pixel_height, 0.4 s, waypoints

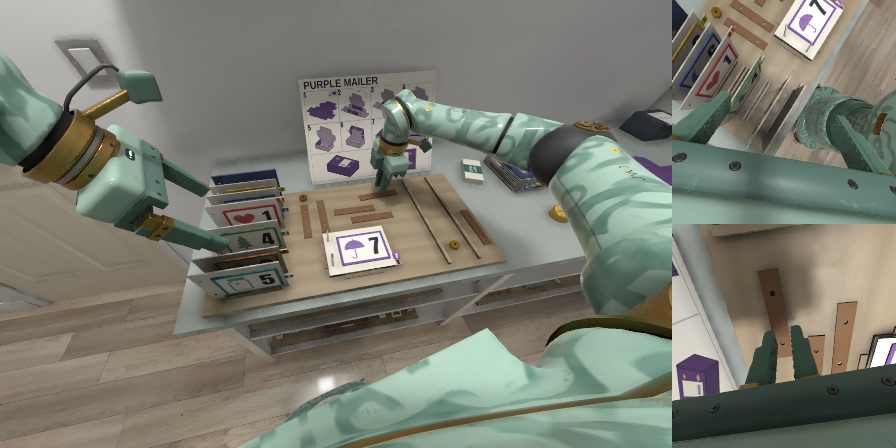R 131 437 494, -5 100 3, 31 4 -95, 16. L -182 237 210, 40 88 24, 51 0 -86, 110. Base. Head -21 51. Camera 504, 0 78 63, 100 0 0

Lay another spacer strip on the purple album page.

R380184065497509495500 L206212266 B500500500
